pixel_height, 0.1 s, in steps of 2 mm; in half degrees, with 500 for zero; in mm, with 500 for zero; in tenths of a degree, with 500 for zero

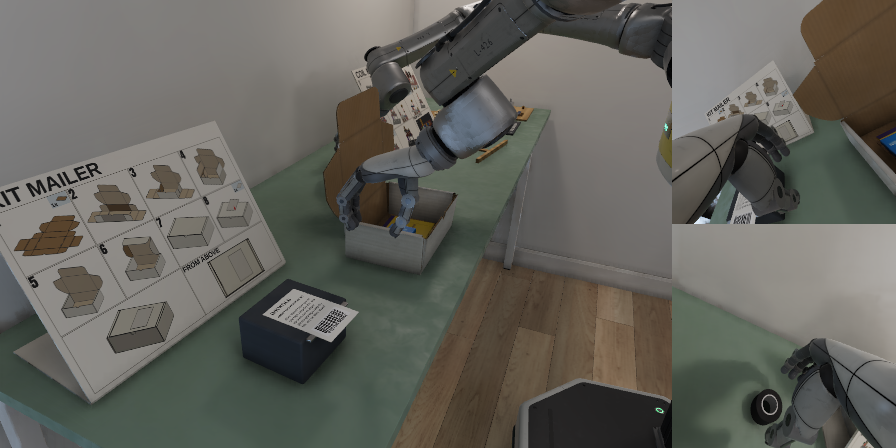R 45 434 1286, -1 100 1, -69 -2 72, 77, tips 11 4 134, 24 98 136, 7 97 135, -11 98 131. L 62 348 702, -14 99 5, 94 15 -29, 48, tips 13 -18 134, 25 -83 135, 7 -83 135, -12 -84 131. Base. Camera 1282, 0 45 89, 100 0 0

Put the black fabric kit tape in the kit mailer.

R352155424500500500499t500500500i501500500m500500500r500500500 L374222467500500500500t500499500i500500500m500499500r500500500 B500500500
